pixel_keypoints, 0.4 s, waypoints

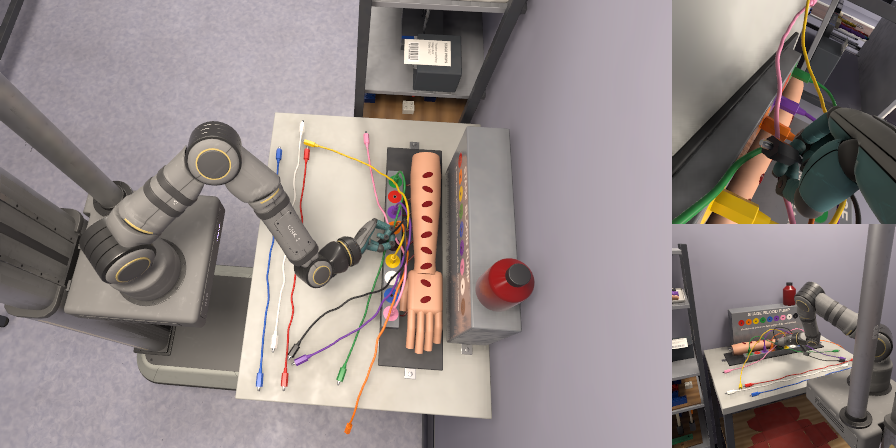R 137 37 1069, 92 23 32, 15 -95 26, 0, tips 10 42 86, 18 34 88, 6 38 52. Base. Camera 1901, -1 -35 -94

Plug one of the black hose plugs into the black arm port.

R497497470547521470548508471t505502500i500499499m500500501 B500500500
